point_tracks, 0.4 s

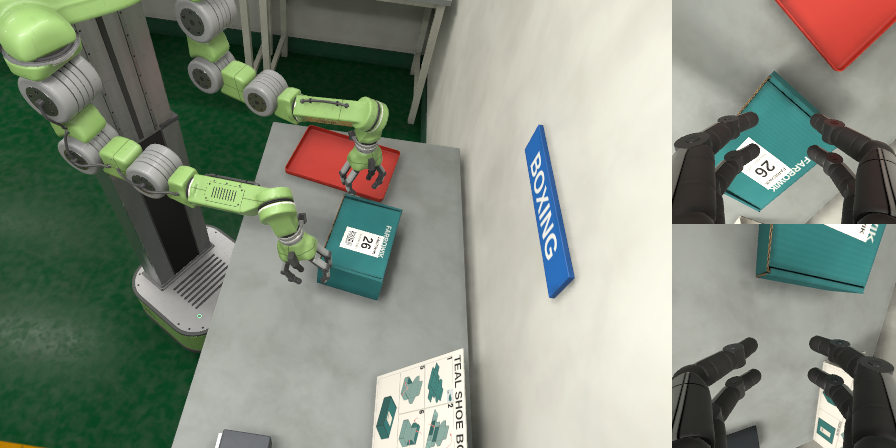R -62 124 1168, 26 65 72, 96 -8 -28, 50, tips 18 -33 147, 18 33 147, -18 33 147, -18 -33 147. L 74 -116 1343, -4 60 80, 92 -30 27, 50, tips 18 33 147, 18 -33 147, -18 -33 147, -18 33 147. Base. Camera 2014, 7 -59 -80
0: (295.1, 243.0, 1.082)
1: (297.6, 272.9, 1.178)
2: (323.7, 271.6, 1.158)
3: (0.018, -0.033, 0.147)
4: (0.018, 0.033, 0.147)
5: (-0.018, 0.033, 0.147)
6: (-0.018, -0.033, 0.147)
10: (364.0, 153.1, 1.247)
11: (371.2, 179.6, 1.353)
12: (349.4, 186.2, 1.334)
13: (0.018, 0.033, 0.147)
14: (0.018, -0.033, 0.147)
15: (-0.018, -0.033, 0.147)
16: (-0.018, 0.033, 0.147)
base: (0.000, 0.000, 0.000)

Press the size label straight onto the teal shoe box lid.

0: (295.0, 243.1, 1.082)
1: (297.6, 273.0, 1.178)
2: (323.6, 271.6, 1.158)
3: (0.018, -0.033, 0.146)
4: (0.018, 0.033, 0.146)
10: (364.5, 151.4, 1.248)
11: (371.6, 177.8, 1.354)
12: (349.8, 184.4, 1.335)
16: (-0.018, 0.034, 0.146)
